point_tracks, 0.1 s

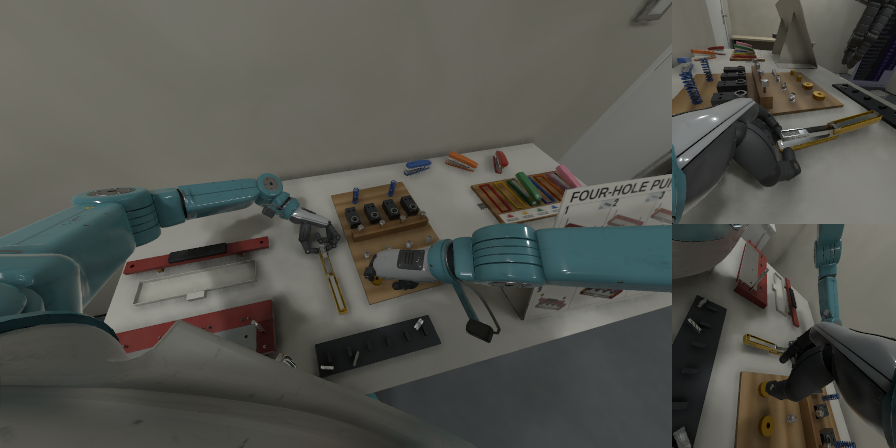R 98 115 452, -4 48 88, -95 -29 12, 21, tips 15 22 125, 16 73 126, 6 44 74. L -34 79 610, 21 96 16, -96 24 -17, 9, tips 18 -30 106, 18 -63 108, 7 -44 68. Base. Camera 534, 0 -60 -80
0: (400.7, 260.6, 0.347)
1: (393.3, 283.5, 0.450)
2: (373.4, 276.9, 0.455)
3: (0.015, 0.022, 0.125)
4: (0.016, 0.073, 0.126)
5: (0.006, 0.044, 0.074)
10: (312.4, 209.1, 0.590)
11: (317.2, 253.4, 0.607)
12: (327.4, 250.7, 0.612)
13: (0.018, -0.030, 0.106)
14: (0.018, -0.063, 0.108)
15: (0.007, -0.044, 0.068)
base: (0.000, 0.000, 0.000)

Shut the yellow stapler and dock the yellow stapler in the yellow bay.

0: (389.3, 268.3, 0.348)
1: (384.4, 287.6, 0.453)
2: (364.1, 284.3, 0.454)
5: (0.006, 0.043, 0.074)
10: (312.5, 209.6, 0.592)
11: (318.8, 253.4, 0.610)
12: (325.9, 251.5, 0.613)
13: (0.017, -0.031, 0.105)
14: (0.018, -0.058, 0.106)
15: (0.007, -0.044, 0.065)
